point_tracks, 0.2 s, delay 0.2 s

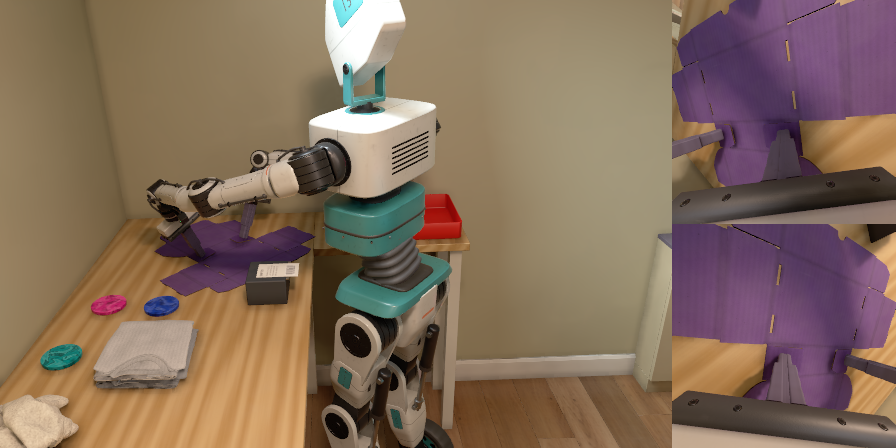R -310 35 2030, -24 96 11, -65 -7 -76, 0. L -432 90 1919, 31 71 64, -62 66 -43, 0. Base. Camera 873, -4 -91 -41
0: (250.9, 198.9, 2.017)
1: (245.1, 233.5, 2.038)
2: (240.6, 233.2, 2.023)
10: (181.5, 224.8, 1.842)
11: (196.9, 253.5, 1.914)
12: (201.4, 249.3, 1.923)
base: (0.000, 0.000, 0.000)

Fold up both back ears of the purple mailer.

0: (260.5, 182.6, 2.019)
1: (260.5, 216.7, 2.059)
2: (255.9, 217.4, 2.044)
10: (168.2, 215.2, 1.790)
11: (178.3, 249.5, 1.848)
12: (183.6, 246.1, 1.859)
